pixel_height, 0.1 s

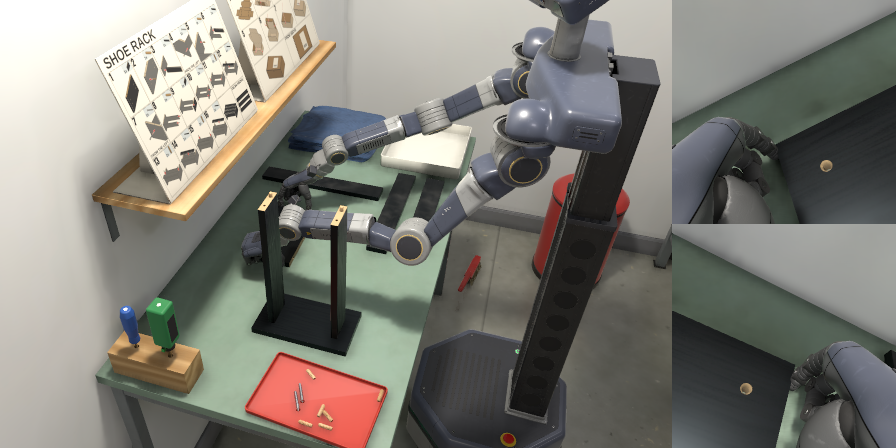R -125 1079 1445, -7 97 -22, -93 1 36, 47, tips 4 4 124, 12 90 125, 6 44 69, -10 40 61, -21 39 55. L -198 1077 1215, 6 97 23, 96 0 -26, 64, tips 11 8 122, 14 -97 124, 6 -44 75, -10 -40 65, -21 -39 60. Base. Camera 1093, 0 62 79, 100 0 0

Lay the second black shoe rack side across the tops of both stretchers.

R292211013498498501498t511500501i504500500m500500497r500501497l500501498 L264255014501502499482t515491502i509519503m500500500r500500500l500500499 B500500500
